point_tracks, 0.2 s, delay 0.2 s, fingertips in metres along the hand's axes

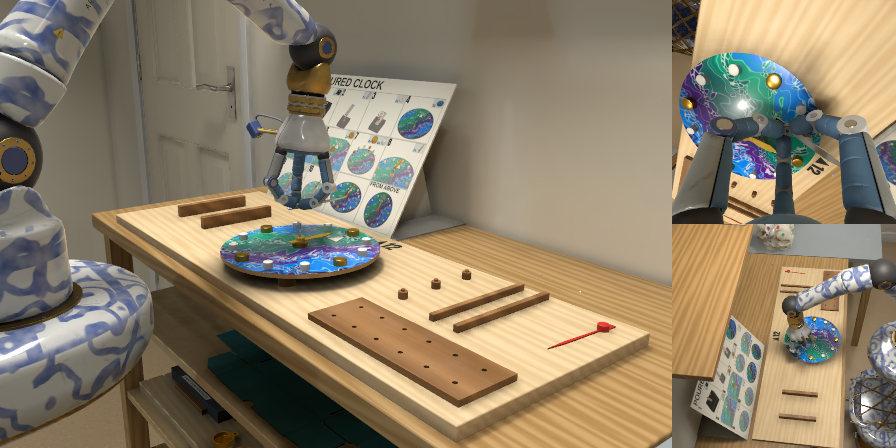R -64 -26 1071, -12 98 19, 80 -2 60, 8, tips 0 -8 132, 13 8 132, -11 6 132. Base. Camera 355, -1 -96 -28
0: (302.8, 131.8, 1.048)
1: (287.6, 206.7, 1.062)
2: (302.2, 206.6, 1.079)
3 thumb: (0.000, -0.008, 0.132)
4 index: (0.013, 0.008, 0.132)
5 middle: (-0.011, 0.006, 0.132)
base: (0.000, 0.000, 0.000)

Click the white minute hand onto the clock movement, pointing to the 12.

0: (298.3, 127.2, 1.131)
1: (286.3, 196.7, 1.149)
2: (296.0, 196.7, 1.161)
3 thumb: (0.000, -0.001, 0.126)
4 index: (0.000, 0.000, 0.123)
5 middle: (0.004, 0.002, 0.121)
